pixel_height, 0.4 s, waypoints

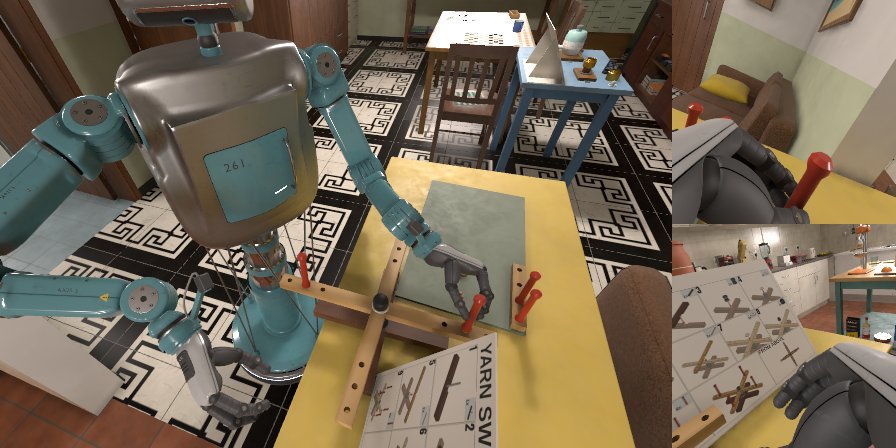R -141 538 193, 76 64 7, 8 0 -100, 39, tips 15 20 124, 21 74 125, 4 74 125. L 232 539 319, 3 41 -91, -100 -3 -4, 9, tips 15 -33 125, 21 -56 126, 4 -58 125. Base. Camera 678, -3 69 72, 100 4 0

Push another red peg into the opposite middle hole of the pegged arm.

R260385141500500500499t500500500i500500500m500500500 L472310142500500500502t500502500i500499500m500499500 B500500500
